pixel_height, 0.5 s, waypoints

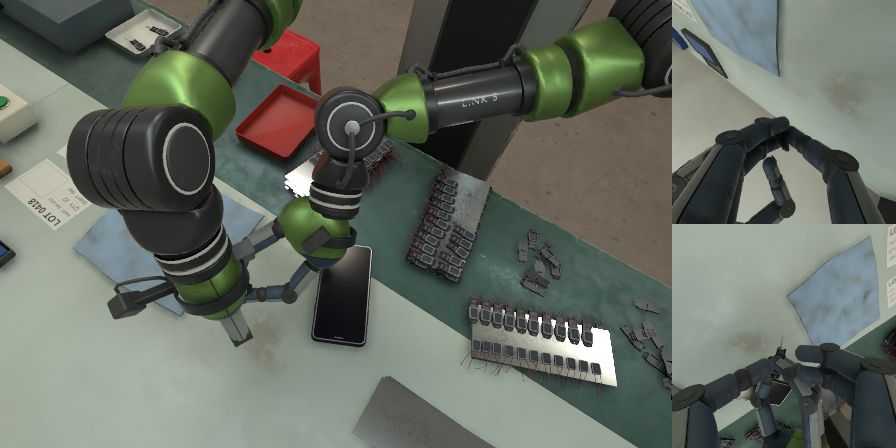R -93 497 226, -8 95 29, -52 -29 80, 22, tips 0 -20 129, 12 19 131, -12 19 131. L -66 524 240, -71 56 -41, 70 55 -46, 0, tips 0 7 145, 12 -3 145, -12 -7 146. Camera 621, 7 84 54, 100 -9 0

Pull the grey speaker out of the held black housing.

R208291111493496502499t500500500i500500500m500500500 L243288097500500500501t500497499i500500499m500505498
